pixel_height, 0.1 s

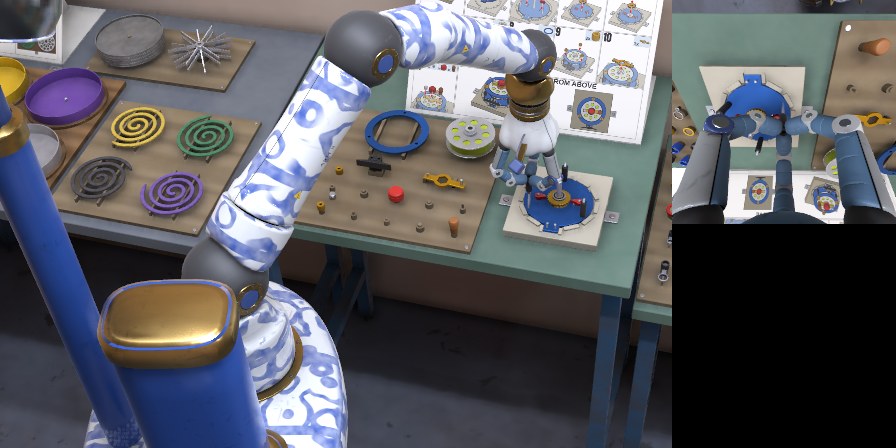R 178 1247 1286, 1 100 1, -66 0 75, 5, tips 0 -11 131, 9 5 132, -9 5 132. Base. Camera 1317, -7 71 70, 99 10 0

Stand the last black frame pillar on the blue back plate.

R528183064500500500495t500504497i495497497m505497497 B500500500
